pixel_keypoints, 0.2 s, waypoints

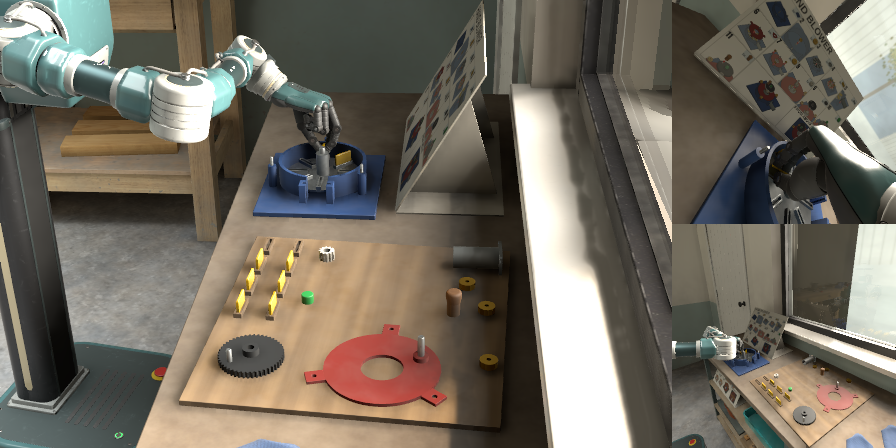R -24 -149 2070, 25 94 25, 95 -19 -25, 0, tips 15 39 124, 24 53 126, 6 54 125, -10 42 56, -22 41 51. Base. Camera 906, -3 -88 -47

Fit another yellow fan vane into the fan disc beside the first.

R477293496483385500493383500t501509497i498496498m500497499r500500500l501499501
